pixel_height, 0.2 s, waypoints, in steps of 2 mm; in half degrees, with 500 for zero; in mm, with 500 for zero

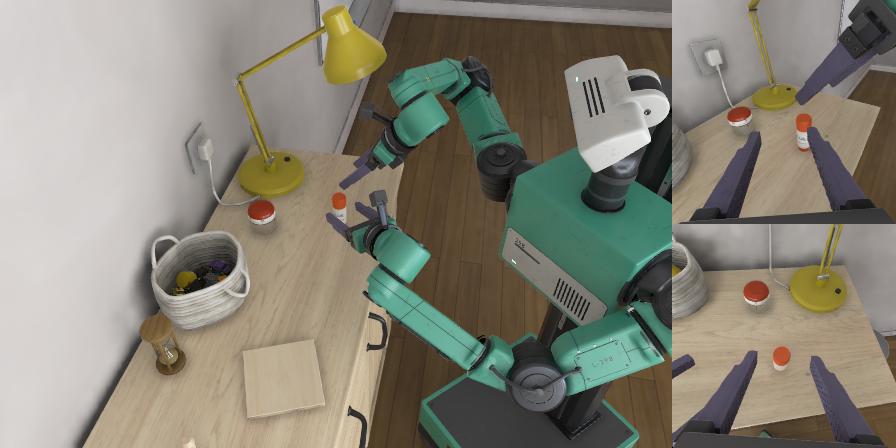R 3 753 912, -58 77 27, 42 0 91, 62. L -13 774 813, -43 34 84, 89 0 45, 54. Camera 1717, -3 70 71, 100 4 0

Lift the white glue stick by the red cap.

R352180472 L345219461
